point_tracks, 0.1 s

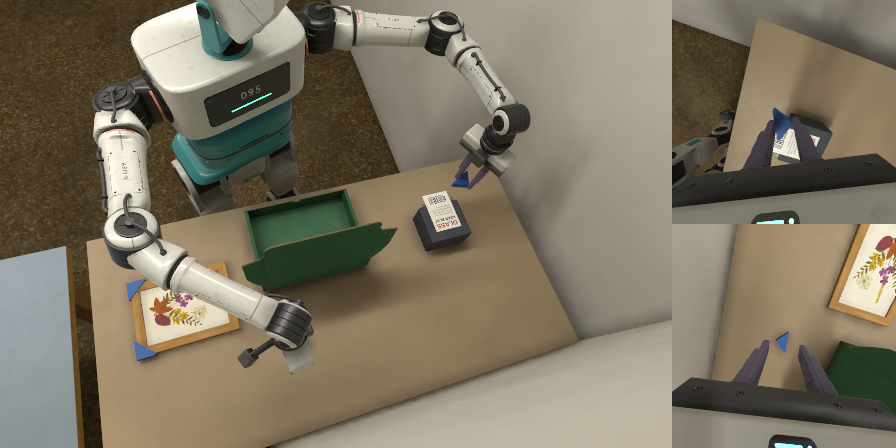R -103 269 926, -10 40 91, -43 -84 32, 54. L 355 -123 1147, -10 40 91, 68 69 -23, 32. Base. Camera 1959, 10 -40 -91
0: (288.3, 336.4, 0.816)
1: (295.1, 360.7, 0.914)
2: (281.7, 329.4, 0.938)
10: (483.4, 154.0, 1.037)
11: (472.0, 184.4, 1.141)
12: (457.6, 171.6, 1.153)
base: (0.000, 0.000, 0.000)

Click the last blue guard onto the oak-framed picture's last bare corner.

0: (290.3, 336.6, 0.826)
1: (296.8, 360.6, 0.924)
2: (283.6, 329.6, 0.947)
10: (483.5, 153.9, 1.037)
11: (470.4, 182.8, 1.142)
12: (459.4, 173.0, 1.151)
